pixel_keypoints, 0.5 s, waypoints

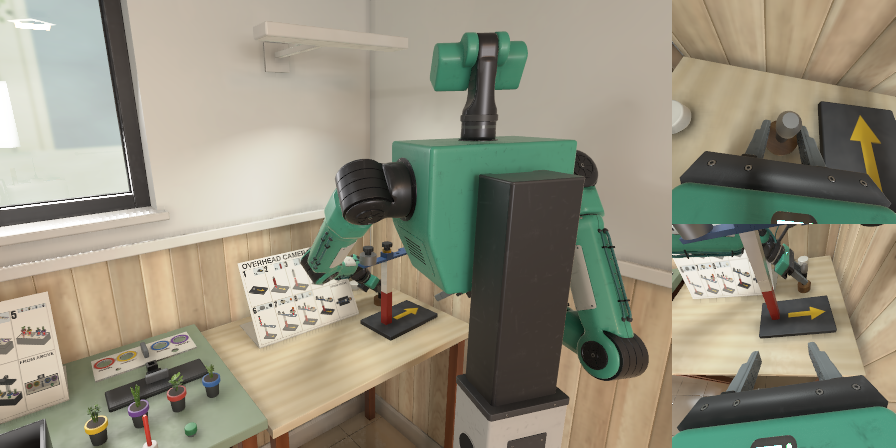R 357 225 1309, -52 49 70, 72 -20 67, 69. L 183 279 1665, 59 57 58, 58 20 -79, 40. Base. Camera 766, -3 -96 -26

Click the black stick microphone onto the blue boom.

R636580500600608500615595500 L527578500545599509541597491 B500500501
